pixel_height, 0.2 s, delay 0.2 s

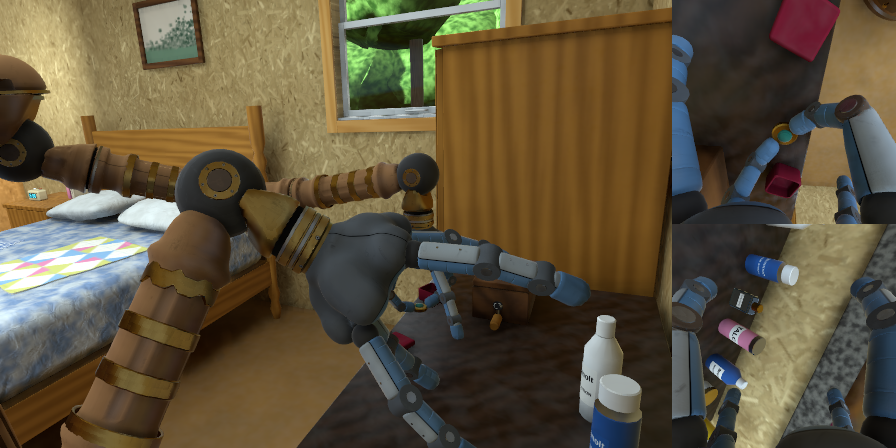R 125 235 397, 84 54 -9, 40 -71 -57, 195, tips 0 -110 179, 109 0 179, 0 109 179, -109 0 179. L 146 442 891, 0 100 0, -93 0 -37, 25, tips 0 22 163, 130 0 169, 0 -23 163, -130 0 169. Camera 473, -2 27 96, 100 7 0

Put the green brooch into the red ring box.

R482340238t500500500i500500500m500500500r500500500 L423288060500507500485t500497498i498500501m500504498r502500501
